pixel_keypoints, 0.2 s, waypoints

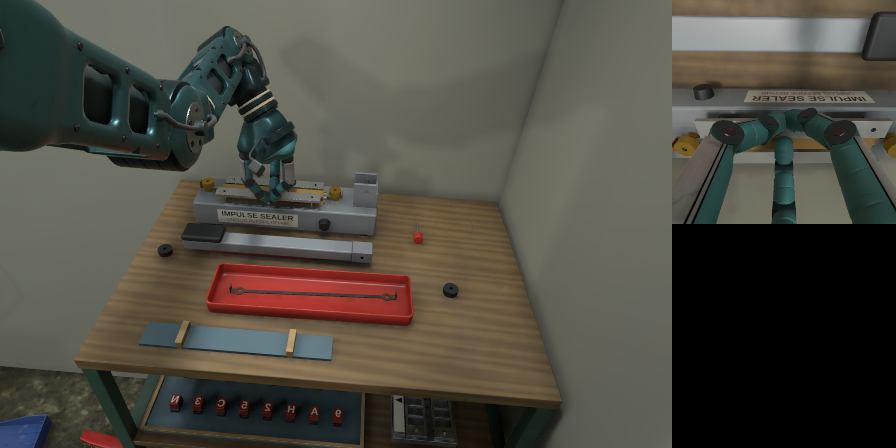R -114 -55 829, -4 73 68, -83 -40 39, 8, tips 0 -5 152, 7 4 153, -21 12 153. Base. Camera 574, 4 -78 -63

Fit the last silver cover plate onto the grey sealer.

R432374506440463508431456504t500516490i478487484m521488488 B500500500
